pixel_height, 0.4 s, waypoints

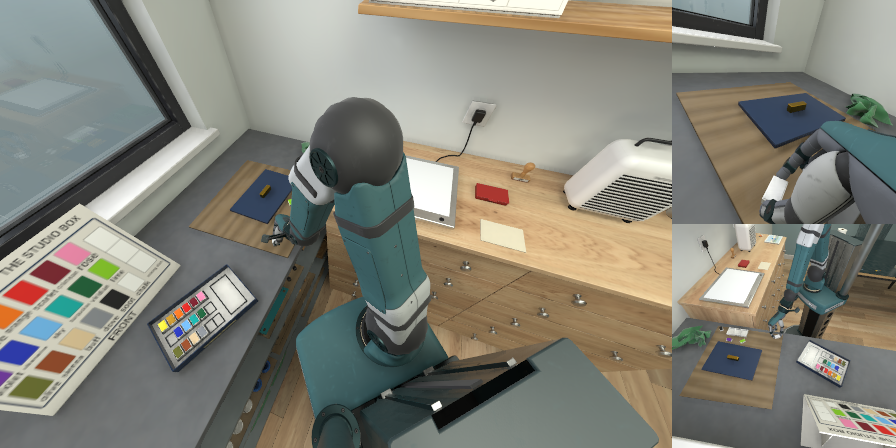R -207 648 411, -46 89 -8, -18 -1 98, 15, tips 15 26 124, 15 67 125, 7 45 65. Base. Camera 710, 0 81 59, 100 0 0

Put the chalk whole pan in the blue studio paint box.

R244273063499462501485t500507498i501493498m500500500 B500500500
